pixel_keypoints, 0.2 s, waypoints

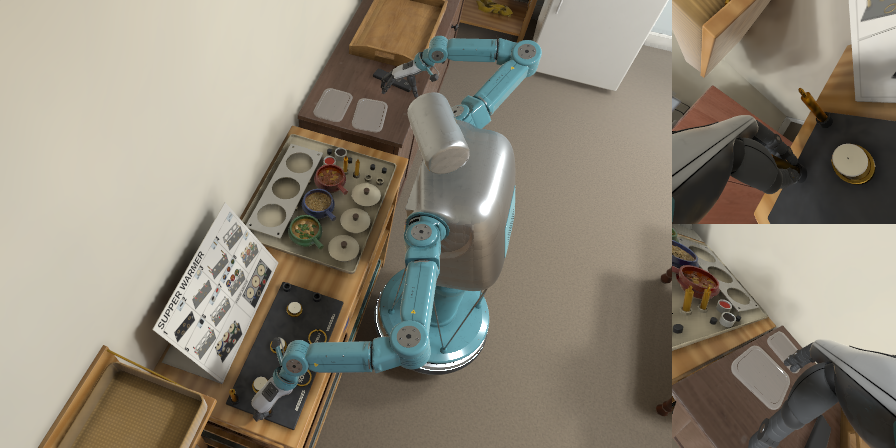R 232 -478 2038, -3 57 82, -98 -16 8, 96, tips 15 -12 123, 21 106 124, 4 106 125. L -184 492 1509, -2 57 82, 70 -58 42, 7, tips 15 -35 125, 24 -53 126, 7 -60 125. Base. Camera 1579, 3 -56 -82

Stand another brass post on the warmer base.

R567263500578306500547299500t500500500i500500500 L428750499436764500426777498t500501500i500499500m500498500 B499500500
